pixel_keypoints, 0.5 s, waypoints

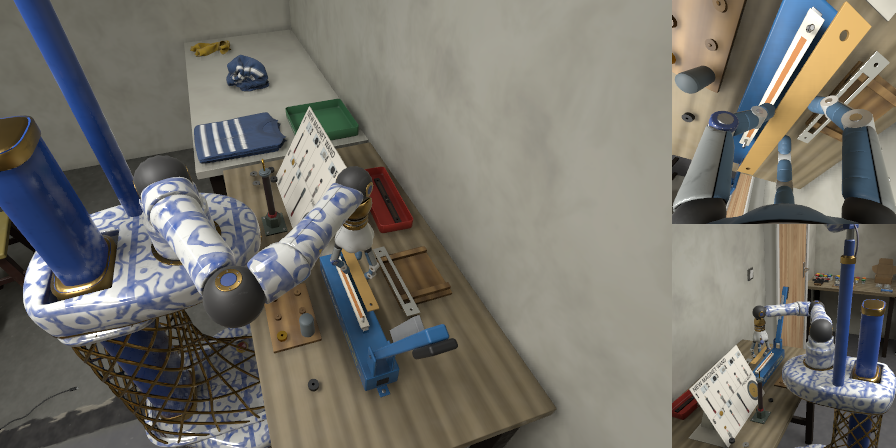R 46 104 967, 4 73 68, 95 -23 19, 48, tips 0 -20 147, 32 20 149, -32 20 148. Base. Camera 1642, -2 -72 -69

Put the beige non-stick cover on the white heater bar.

R515512501505569502526560499t500505498i498497500m501497500 B500500500
